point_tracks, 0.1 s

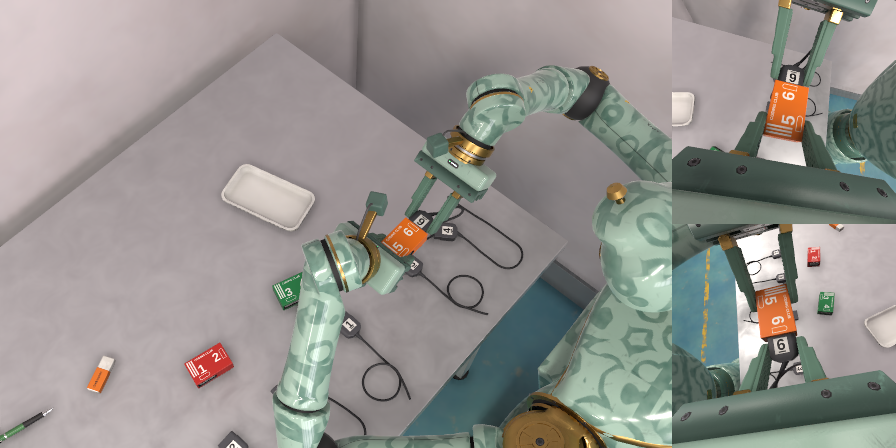R 138 -10 1143, -45 79 42, -74 -59 32, 34. L 87 42 1115, 45 -5 89, 74 58 -33, 45. Camera 1215, 0 -49 -87
0: (462.7, 153.8, 1.093)
1: (435.9, 227.2, 1.135)
2: (409.3, 206.9, 1.152)
10: (359.2, 257.8, 1.007)
11: (408.0, 263.0, 1.104)
12: (375.8, 237.9, 1.125)

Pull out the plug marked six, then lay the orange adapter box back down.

0: (463.7, 153.5, 1.093)
1: (434.4, 225.0, 1.136)
2: (412.8, 208.5, 1.150)
10: (359.2, 257.8, 1.007)
11: (405.4, 261.0, 1.106)
12: (378.2, 239.8, 1.124)
